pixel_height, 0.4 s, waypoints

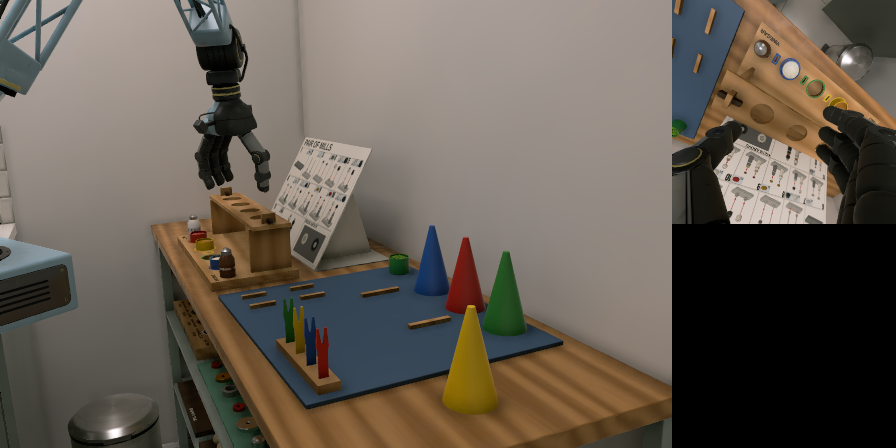R -223 198 1368, 4 99 15, -82 -5 57, 105, tips 0 -70 176, 30 60 178, 0 59 178, -30 60 178. Base. Camera 411, -1 22 98, 100 4 0

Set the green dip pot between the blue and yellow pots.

R284183206494512504469t500515500i500481500m500482500r500481500 B500500500
